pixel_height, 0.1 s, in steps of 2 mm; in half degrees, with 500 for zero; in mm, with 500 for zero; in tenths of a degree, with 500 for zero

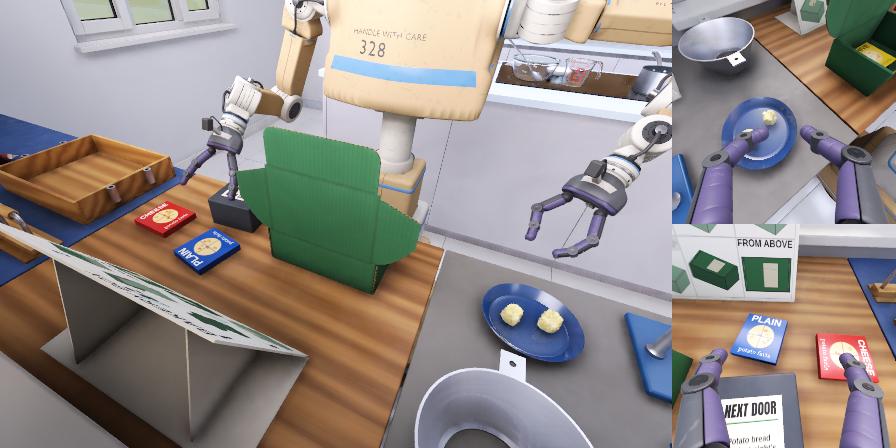R -296 402 654, -32 67 -67, -90 1 44, 126, tips 0 -74 146, 0 74 147. L 391 377 442, -63 70 -35, -49 0 87, 36, tips 0 27 146, 0 -25 146. Base. Camera 1319, 1 61 79, 100 -2 0

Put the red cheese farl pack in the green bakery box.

R188185454503513499500t500500500i500500500 L545241471500500500501t500500499i500500500 B500500500
